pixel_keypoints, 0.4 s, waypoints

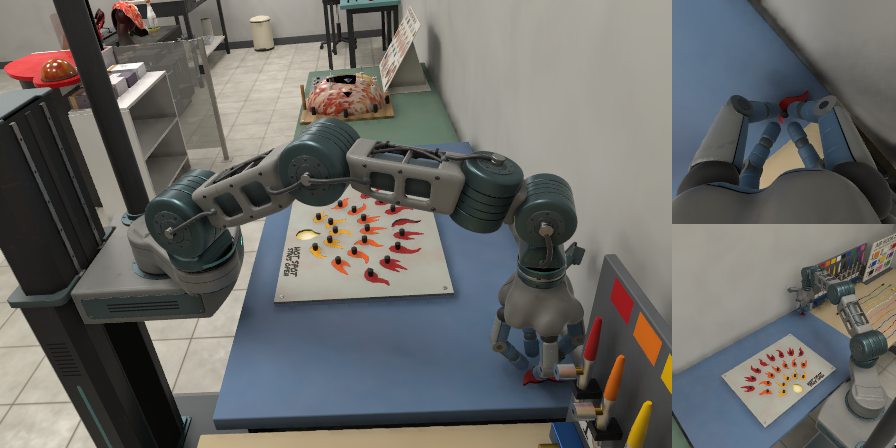R 298 200 764, 17 83 53, -4 54 -84, 21, tips 0 -20 157, 20 0 158, 0 20 157, -20 0 157. Base. Camera 642, -9 -84 -53

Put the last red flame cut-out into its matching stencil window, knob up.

R699621510692695509700726510t500500500i501500500m500499500r500500500 B500500500
